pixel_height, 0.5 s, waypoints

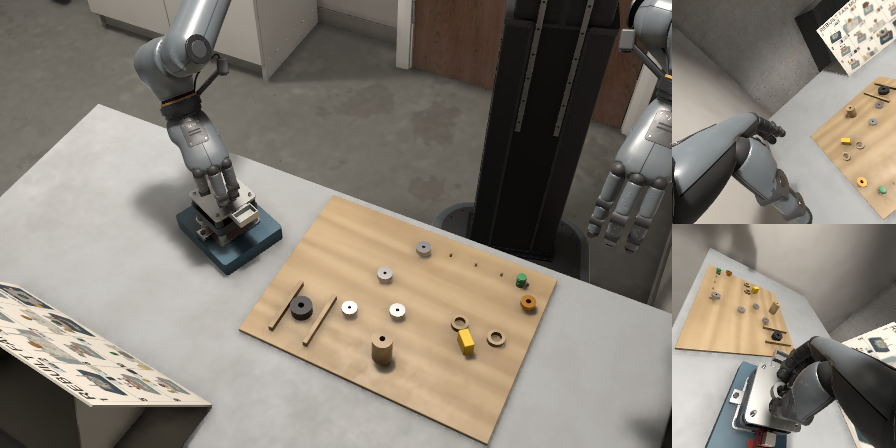R -220 920 848, 5 100 0, 43 -2 -90, 29, tips 17 24 124, 26 69 125, 6 69 125, -13 41 65. L 333 721 625, 0 100 0, 56 0 83, 96, tips 17 13 122, 29 -106 123, 6 -107 125, -18 -107 121. Base. Camera 1038, -3 77 64, 100 3 0

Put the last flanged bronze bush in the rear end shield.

R223169158500500500501t500500500i500500500m500500500r500500500 L621200317500500500500 B500500500
